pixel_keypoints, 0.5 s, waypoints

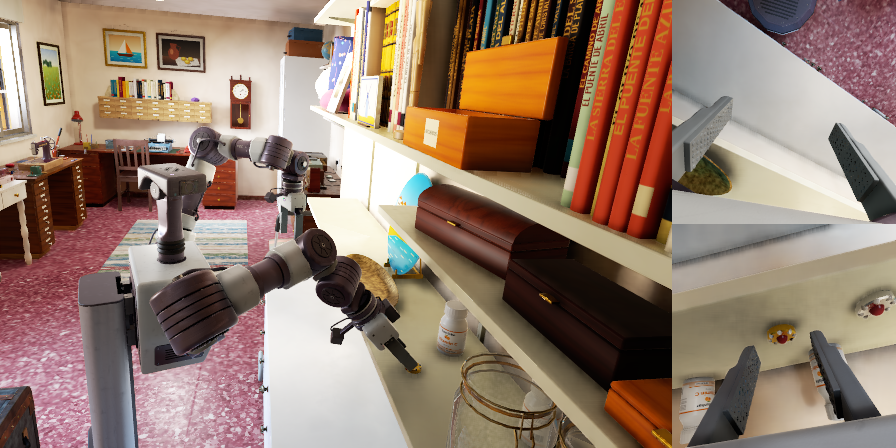R 141 265 899, 60 71 37, -22 -30 93, 52. L -141 33 1393, -7 96 29, -46 -28 84, 104. Camera 532, 6 -96 -29

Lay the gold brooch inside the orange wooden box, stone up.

R547653512586722515574695506 L455458500447506500462524500
